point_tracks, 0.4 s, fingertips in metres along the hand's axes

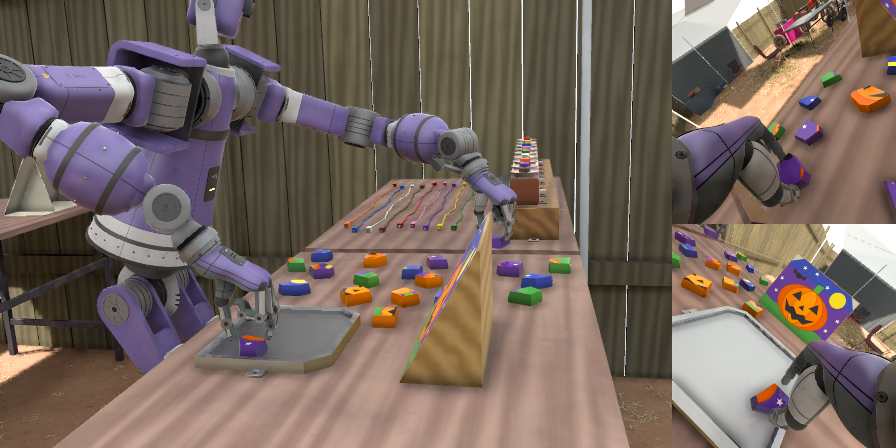R -129 162 1074, 6 98 19, 99 -4 -9, 23, tips 15 20 124, 15 73 126, 6 44 74, -10 40 66. L 347 24 1548, 6 98 20, -70 -10 71, 24, tips 15 -19 124, 15 -73 125, 6 -44 67, -10 -40 59. Base. Camera 1252, -6 -98 -20
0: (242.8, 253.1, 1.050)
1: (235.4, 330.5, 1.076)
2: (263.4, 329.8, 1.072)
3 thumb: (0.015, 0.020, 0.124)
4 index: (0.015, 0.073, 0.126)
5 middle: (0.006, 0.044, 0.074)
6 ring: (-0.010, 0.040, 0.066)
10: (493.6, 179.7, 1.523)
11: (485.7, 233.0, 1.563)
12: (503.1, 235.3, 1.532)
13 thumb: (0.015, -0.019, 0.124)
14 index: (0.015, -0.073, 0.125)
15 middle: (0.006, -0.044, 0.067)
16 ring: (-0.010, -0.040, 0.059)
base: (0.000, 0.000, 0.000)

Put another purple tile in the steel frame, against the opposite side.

0: (247.2, 239.5, 1.023)
1: (239.7, 319.3, 1.048)
2: (268.1, 318.5, 1.044)
5 middle: (0.006, 0.043, 0.074)
10: (464.7, 172.8, 1.456)
11: (459.6, 229.2, 1.490)
12: (471.8, 230.7, 1.470)
13 thumb: (0.016, -0.031, 0.122)
14 index: (0.016, -0.062, 0.123)
15 middle: (0.006, -0.044, 0.064)
16 ring: (-0.010, -0.041, 0.057)
